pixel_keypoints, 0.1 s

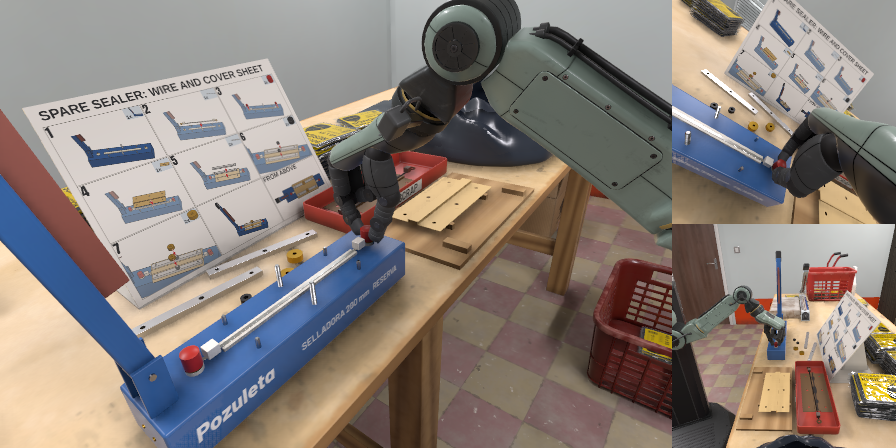R 41 3 546, 8 87 48, -69 -29 66, 2, tips 20 41 148, 21 71 149, 8 55 76, -14 52 67. Base. Camera 352, -9 -87 -48

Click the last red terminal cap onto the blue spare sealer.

R525381507535512509525506503t506534485i507467484m500500500r500500500 B500500500
